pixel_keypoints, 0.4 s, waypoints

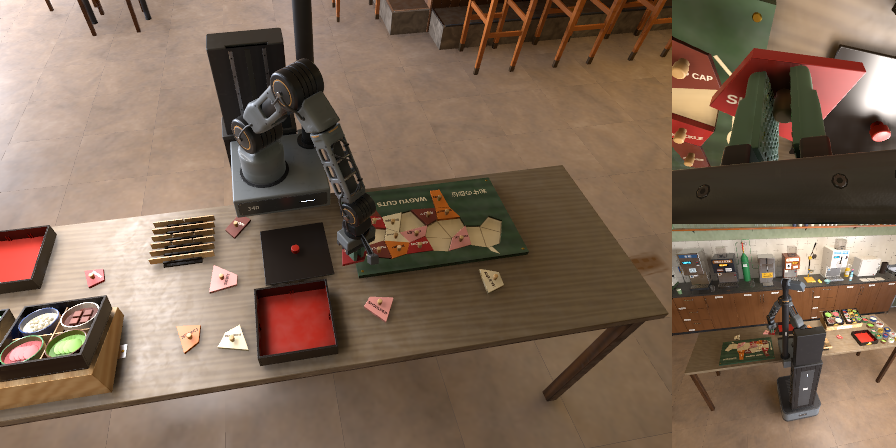R 56 82 1287, 0 64 77, -82 44 -37, 13. Base. Camera 1148, 0 -64 -77

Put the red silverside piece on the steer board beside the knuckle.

R538465561538502555533507558 B500500500
